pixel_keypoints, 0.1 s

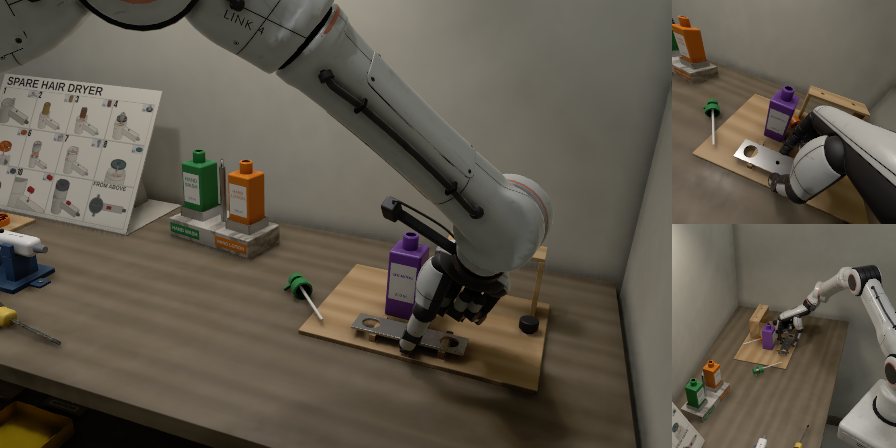R 114 151 858, -35 81 47, 38 -33 86, 21, tips 22 36 177, 22 93 178, 9 64 89, -15 60 80, -31 59 72. Base. Camera 1306, 4 -93 -37

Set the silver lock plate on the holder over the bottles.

R615558499576662507581649491t501519495i503481495m500500500r500500500l501500500
